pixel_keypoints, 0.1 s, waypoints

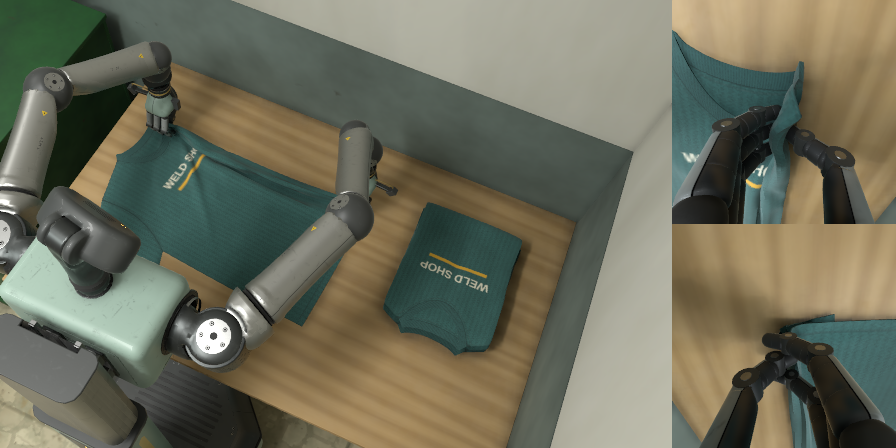R 63 -64 1883, -5 47 88, -41 80 -45, 0, tips 0 8 141, 23 -13 139, 0 20 152, -23 -12 140. L -472 -277 1960, -7 50 86, 41 -77 49, 4, tips 0 8 142, 23 -10 146, 0 -13 146, -23 -10 145. Base. Camera 1671, 6 -46 -88

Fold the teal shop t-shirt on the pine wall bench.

R528424507526455507523463507t500517486i500500500m500465485r500501500 L329308507335347505333353507t500493497i500503499m500506498r500502499 B500500500
